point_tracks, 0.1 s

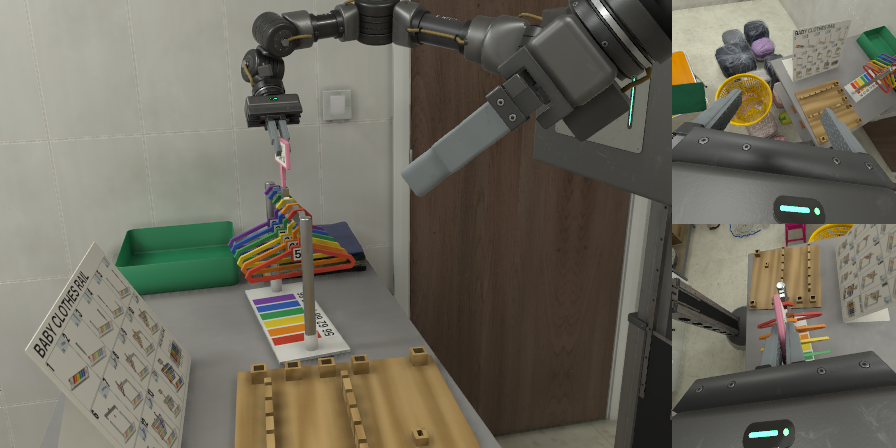R -108 -152 1285, 24 87 -42, -95 12 -29, 7. L 82 -49 457, -67 53 51, 42 -29 86, 110. Base. Camera 1472, -3 -95 -30
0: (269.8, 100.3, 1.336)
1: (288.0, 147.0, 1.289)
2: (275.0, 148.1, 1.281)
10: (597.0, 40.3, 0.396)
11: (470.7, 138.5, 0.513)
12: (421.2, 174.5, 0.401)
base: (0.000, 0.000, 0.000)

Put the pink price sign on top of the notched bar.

0: (270.3, 108.4, 1.341)
1: (286.9, 155.5, 1.293)
2: (277.0, 156.3, 1.287)
10: (596.5, 40.9, 0.396)
11: (470.3, 139.0, 0.513)
12: (420.8, 175.2, 0.401)
